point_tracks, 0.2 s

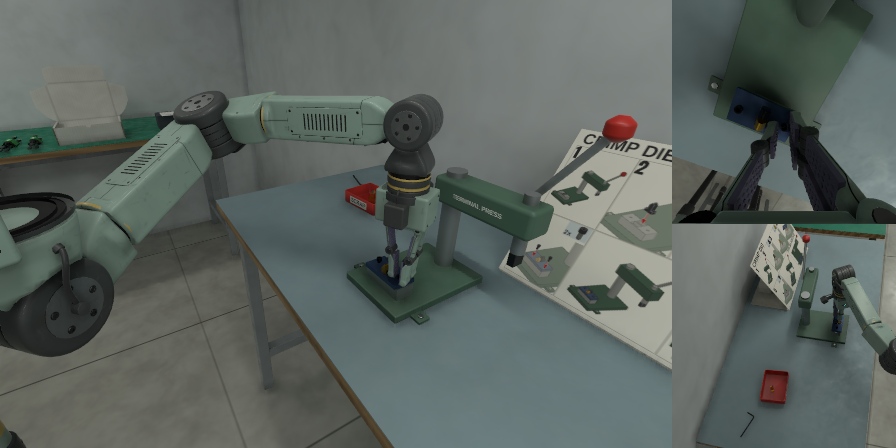R 111 76 596, 1 88 47, 83 25 -50, 14. Base. Camera 416, -1 -88 -47
0: (405.5, 203.8, 0.540)
1: (390.8, 264.6, 0.605)
2: (409.1, 270.9, 0.587)
base: (0.000, 0.000, 0.000)

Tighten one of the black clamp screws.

0: (405.5, 204.8, 0.540)
1: (389.8, 268.0, 0.598)
2: (409.9, 269.0, 0.595)
